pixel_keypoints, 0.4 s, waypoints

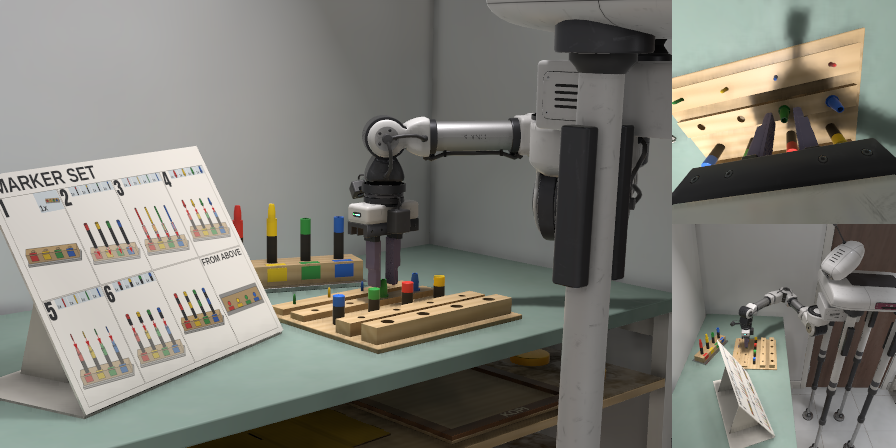R 75 85 1760, 0 99 16, 76 -10 64, 27. Base. Camera 429, 1 -99 -17

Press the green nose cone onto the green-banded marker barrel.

R546478501541590506550588496 B500500500
